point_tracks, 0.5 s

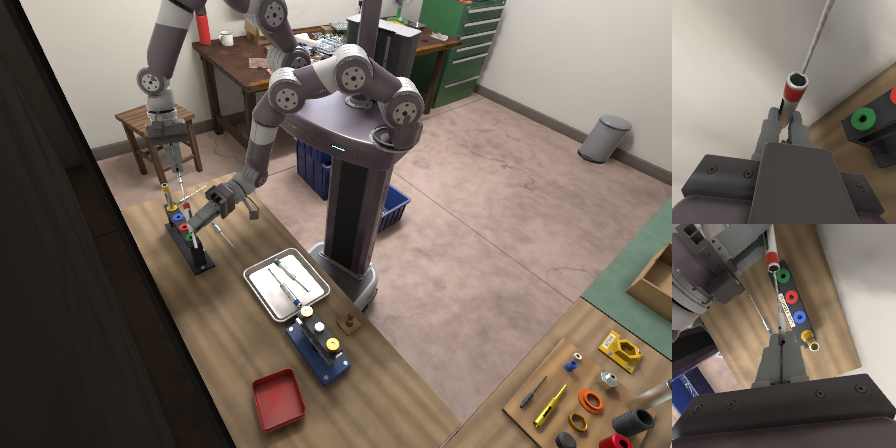R -439 -157 958, 2 86 51, -90 23 -36, 6. L -371 1 914, -59 66 -47, -24 41 88, 16. Base. Camera 1625, 9 -71 -70
0: (164.2, 122.2, 0.897)
1: (181.0, 165.2, 0.963)
2: (170.9, 166.9, 0.954)
10: (227.6, 195.2, 0.970)
11: (194.9, 226.3, 0.930)
12: (193.3, 220.7, 0.898)
base: (0.000, 0.000, 0.000)

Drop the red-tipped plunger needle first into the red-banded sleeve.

0: (167.7, 136.0, 0.882)
1: (183.3, 179.0, 0.946)
2: (175.4, 180.4, 0.939)
10: (227.6, 195.2, 0.970)
11: (194.6, 225.0, 0.923)
12: (193.7, 221.9, 0.905)
